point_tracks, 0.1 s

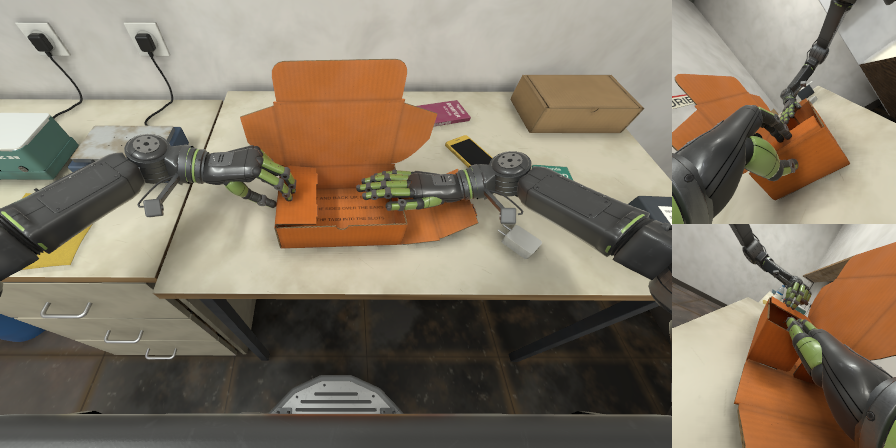R 129 -11 631, -52 57 64, -85 -39 -35, 28, tips 50 106 74, 27 143 97, 4 154 102, -18 144 97, -40 122 86. L -108 -52 572, 63 44 64, -78 38 50, 33, tips 15 -21 125, 24 -66 125, 6 -71 127, -10 -40 65, -21 -39 59. Base. Head 0 55. Camera 517, 0 -57 -82
0: (438.1, 180.0, 0.555)
1: (404.9, 222.2, 0.640)
2: (387.1, 213.2, 0.623)
3: (0.050, 0.106, 0.074)
4: (0.027, 0.143, 0.097)
5: (0.004, 0.154, 0.102)
6: (-0.018, 0.144, 0.097)
7: (-0.040, 0.122, 0.086)
10: (224.0, 159.7, 0.495)
11: (269.3, 201.5, 0.585)
12: (288.2, 189.8, 0.559)
13: (0.015, -0.021, 0.125)
14: (0.024, -0.066, 0.125)
15: (0.006, -0.071, 0.127)
16: (-0.010, -0.040, 0.065)
17: (-0.021, -0.039, 0.059)
base: (0.000, 0.000, 0.000)
head: (0.001, 0.960)

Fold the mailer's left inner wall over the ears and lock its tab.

0: (435.3, 185.3, 0.567)
1: (404.6, 228.2, 0.648)
2: (386.2, 219.1, 0.633)
3: (0.052, 0.105, 0.075)
5: (0.004, 0.153, 0.102)
6: (-0.018, 0.144, 0.098)
7: (-0.041, 0.117, 0.092)
10: (224.0, 160.3, 0.497)
11: (270.7, 200.8, 0.585)
12: (285.8, 191.5, 0.564)
13: (0.015, -0.030, 0.124)
15: (0.006, -0.064, 0.125)
16: (-0.010, -0.040, 0.066)
17: (-0.021, -0.039, 0.060)
head: (-0.001, 0.958)
